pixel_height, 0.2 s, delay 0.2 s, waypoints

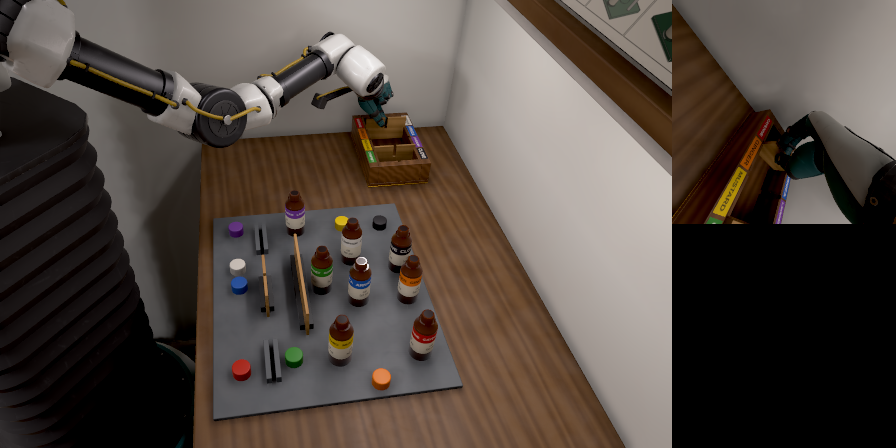R 119 659 1083, 44 89 11, -17 -3 98, 0, tips 15 40 123, 24 53 125, 6 53 124, -10 43 56, -22 42 51. Base. Camera 735, 2 67 74, 100 -3 0

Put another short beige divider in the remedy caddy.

R379123066501500501500t507548465i493473483m498475482r500499500l501499501 B500500500
